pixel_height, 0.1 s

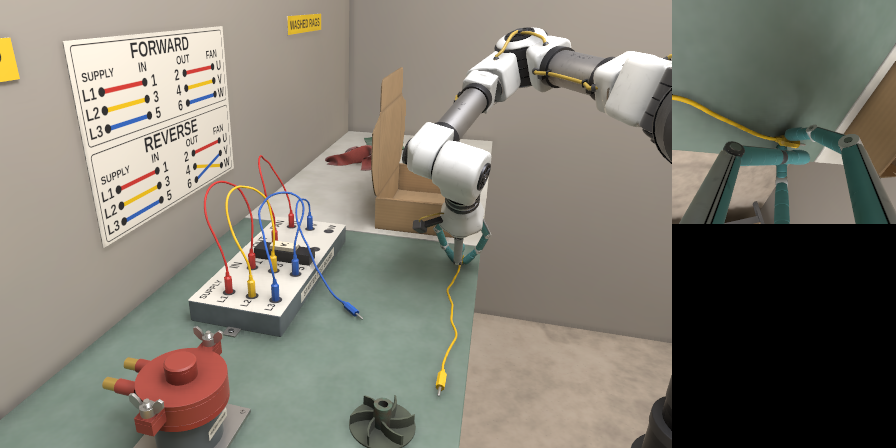R 258 500 968, 17 84 52, 25 -54 80, 20, tips 0 28 181, 10 3 199, -11 3 199. Base. Camera 514, 0 40 92, 100 0 0

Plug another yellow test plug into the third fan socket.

R455241055497508508486t500501500i488497495m512497496 B500500500
